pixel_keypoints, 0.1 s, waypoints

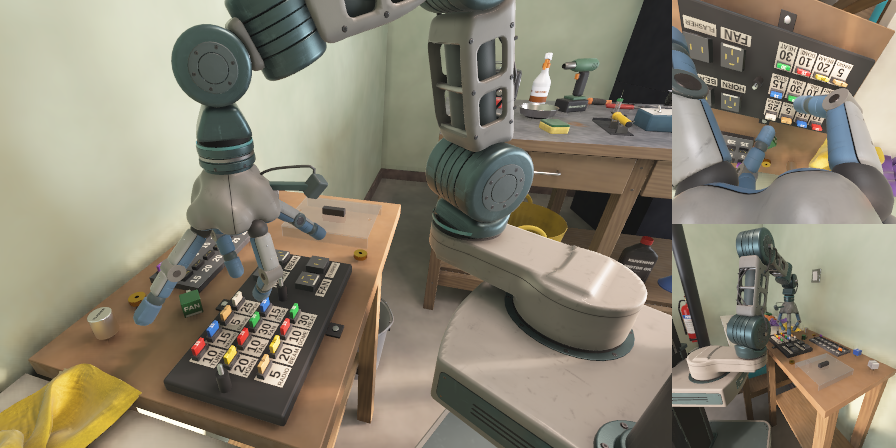R -118 72 467, 1 87 50, -73 34 -59, 160, tips 0 -126 136, 30 0 157, 0 126 136, -32 0 158. Base. Camera 387, -2 -87 -50

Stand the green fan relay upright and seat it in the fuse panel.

R345452493434563412295585590t500501500i500500500m500499500r501500500 B501500501
